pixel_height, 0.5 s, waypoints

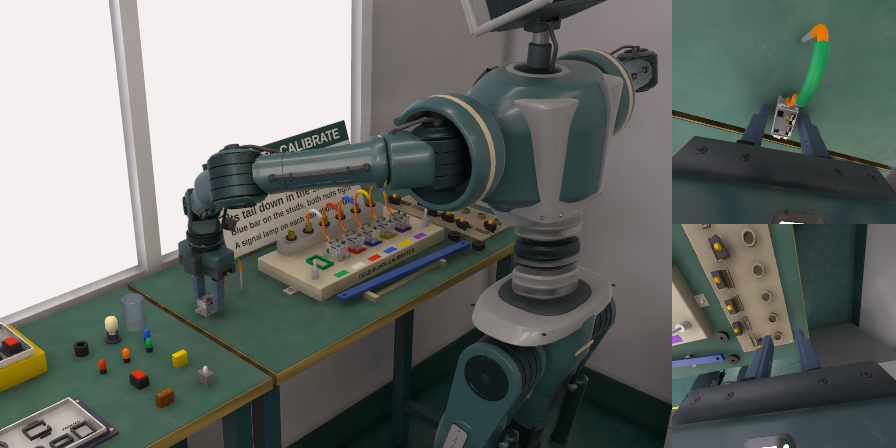R 371 722 1895, 0 100 1, 70 -1 71, 31. L -249 832 1442, 0 100 0, 78 0 -63, 41. Base. Camera 849, 0 42 91, 100 0 0

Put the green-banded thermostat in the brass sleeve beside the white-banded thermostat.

R490165127 L209299018500500500474
